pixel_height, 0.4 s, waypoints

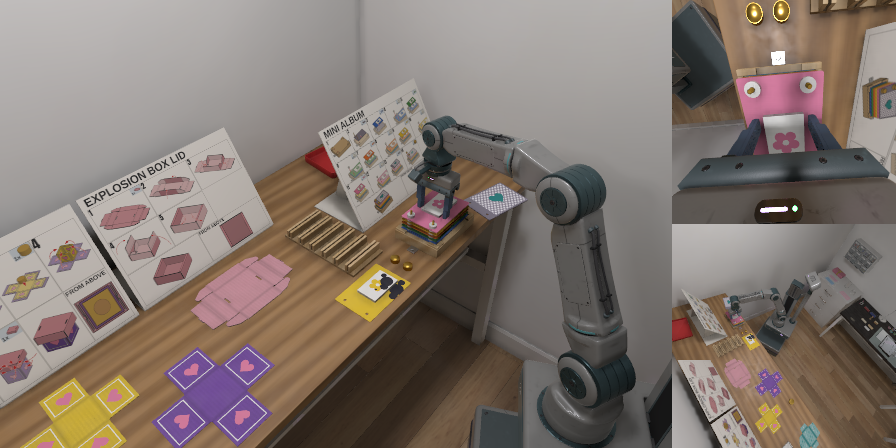R 218 836 1069, 0 100 0, -74 -1 67, 68. Base. Camera 924, -3 63 77, 100 5 0

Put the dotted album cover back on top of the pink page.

R435199111502499503460 B500500500
